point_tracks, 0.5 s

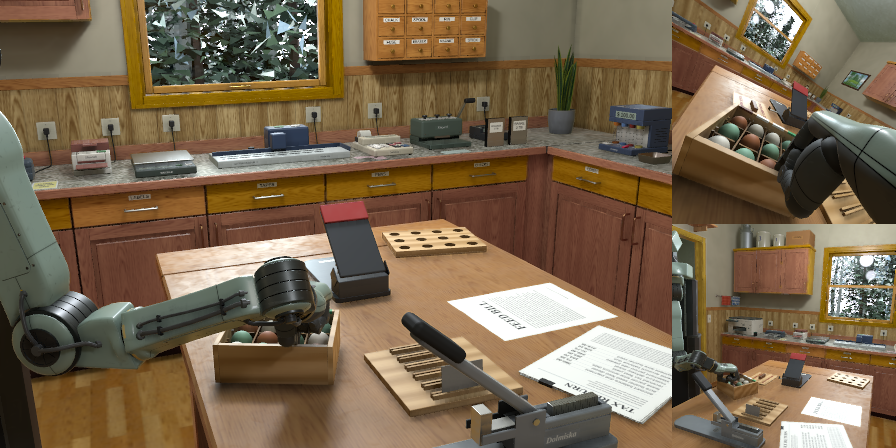R -67 200 1128, -2 81 59, 21 -57 79, 0, tips 27 53 97, 23 58 149, 8 52 90, -13 48 80. Base. Camera 574, -2 -96 -27
0: (294.3, 287.4, 1.058)
1: (294.2, 344.7, 1.120)
2: (297.2, 336.3, 1.136)
3: (0.027, 0.053, 0.097)
4: (0.023, 0.058, 0.149)
5: (0.008, 0.052, 0.090)
6: (-0.013, 0.048, 0.080)
base: (0.000, 0.000, 0.000)

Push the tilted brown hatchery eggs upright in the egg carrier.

0: (294.6, 285.5, 1.057)
1: (294.4, 343.0, 1.119)
2: (297.4, 334.7, 1.135)
3: (0.028, 0.054, 0.098)
4: (0.023, 0.059, 0.149)
6: (-0.014, 0.048, 0.080)
